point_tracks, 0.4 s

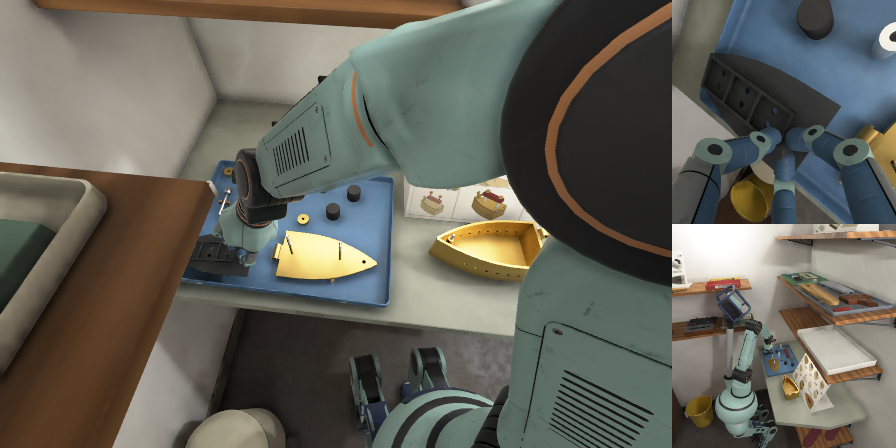R -189 43 573, -43 41 80, 89 32 31, 7, tips 0 -11 147, 9 5 146, -11 7 146. Base. Head -7 59. Camera 597, 0 -52 -86
0: (250.5, 219.2, 0.476)
1: (231.7, 242.9, 0.568)
2: (245.4, 247.1, 0.577)
3: (0.000, -0.011, 0.147)
4: (0.009, 0.005, 0.146)
5: (-0.011, 0.007, 0.146)
base: (0.000, 0.000, 0.000)
head: (-0.114, 1.029)

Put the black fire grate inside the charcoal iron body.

0: (254.4, 211.4, 0.440)
1: (233.5, 229.9, 0.538)
2: (253.6, 240.6, 0.546)
3: (0.000, 0.014, 0.130)
4: (-0.019, -0.010, 0.123)
5: (0.017, -0.011, 0.123)
